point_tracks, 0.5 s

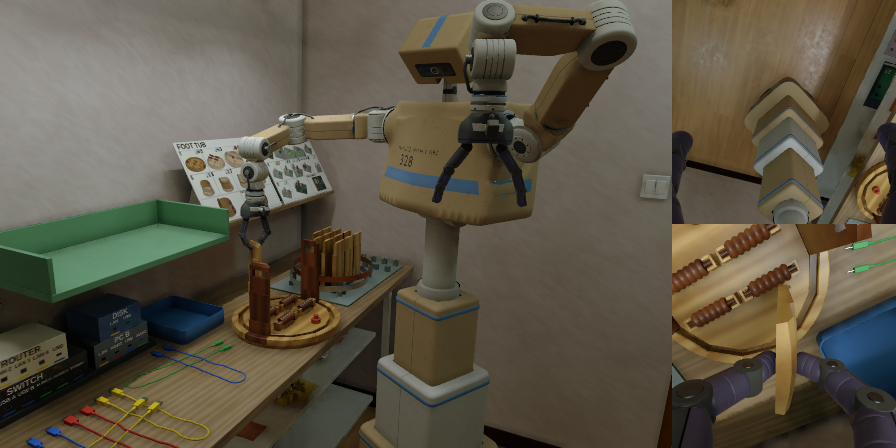R -258 68 1558, -3 97 22, -83 10 -55, 7, tips 0 -11 145, 0 13 146. L 258 -48 880, -2 97 23, -99 -5 11, 126, tips 0 75 146, 0 -74 147. Base. Camera 716, 2 -97 -24
0: (253.8, 207.3, 1.531)
1: (257.8, 243.8, 1.566)
2: (250.0, 244.9, 1.551)
3: (0.000, -0.011, 0.145)
4: (0.000, 0.013, 0.146)
10: (484.8, 128.1, 0.852)
11: (437.1, 194.4, 0.888)
12: (520.5, 197.9, 0.873)
13: (0.000, 0.075, 0.146)
14: (0.000, -0.074, 0.147)
base: (0.000, 0.000, 0.000)

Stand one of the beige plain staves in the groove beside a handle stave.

0: (242.8, 225.1, 1.474)
1: (245.8, 262.7, 1.506)
2: (239.8, 263.7, 1.494)
3: (0.000, 0.018, 0.127)
4: (0.000, -0.030, 0.114)
10: (485.4, 128.5, 0.851)
11: (437.6, 194.7, 0.887)
12: (521.1, 198.3, 0.872)
